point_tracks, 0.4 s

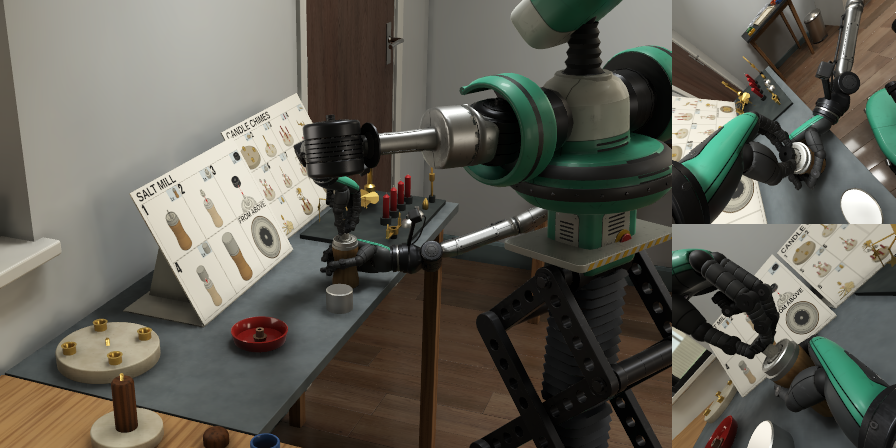R -13 83 2067, -81 31 -50, -59 -33 74, 0, tips 16 36 121, 21 58 124, 5 40 115, -12 51 120, -27 93 108. L 20 5 2057, -1 93 36, -50 31 -81, 18, tips 16 -30 124, 23 -62 125, 6 -64 125, -10 -43 56, -22 -42 51. Base. Camera 899, 0 -93 -37
0: (372.9, 243.7, 2.128)
1: (331.5, 263.6, 2.060)
2: (326.0, 260.2, 2.075)
3: (0.016, 0.036, 0.121)
4: (0.021, 0.058, 0.124)
5: (0.005, 0.040, 0.115)
6: (-0.012, 0.051, 0.120)
7: (-0.027, 0.093, 0.108)
10: (344.8, 171.4, 2.014)
11: (339.8, 227.9, 2.042)
12: (348.6, 222.4, 2.073)
13: (0.016, -0.030, 0.124)
14: (0.023, -0.062, 0.125)
15: (0.006, -0.064, 0.125)
16: (-0.010, -0.043, 0.056)
17: (-0.022, -0.042, 0.051)
base: (0.000, 0.000, 0.000)

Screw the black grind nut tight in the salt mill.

0: (373.2, 243.4, 2.128)
1: (331.8, 263.4, 2.060)
2: (326.3, 260.0, 2.075)
3: (0.017, 0.064, 0.110)
4: (0.020, 0.044, 0.120)
5: (0.005, 0.038, 0.114)
6: (-0.012, 0.050, 0.119)
7: (-0.027, 0.095, 0.107)
10: (344.1, 171.3, 2.014)
11: (338.6, 225.3, 2.056)
12: (349.3, 224.4, 2.061)
13: (0.014, -0.047, 0.119)
14: (0.022, -0.056, 0.123)
15: (0.006, -0.057, 0.122)
16: (-0.010, -0.044, 0.055)
17: (-0.021, -0.041, 0.052)
